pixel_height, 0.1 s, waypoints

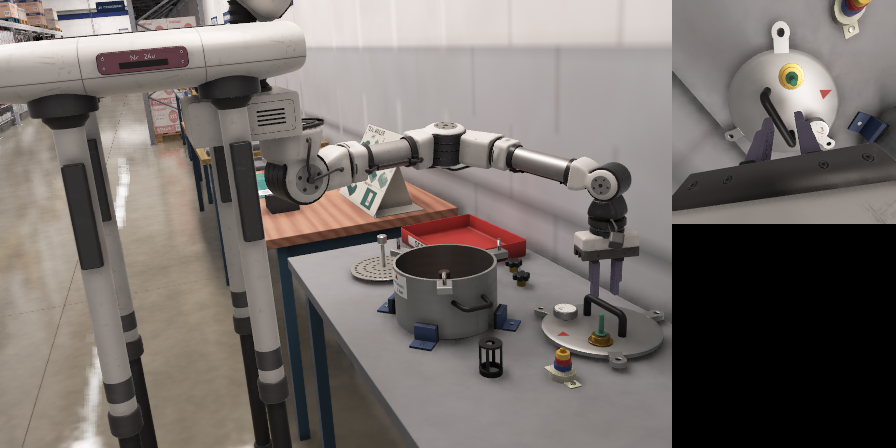R 496 545 1196, 0 100 0, -100 0 -4, 30. Base. Camera 660, -3 29 96, 100 9 0

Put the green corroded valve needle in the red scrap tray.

R602301106500542500494 B500500500
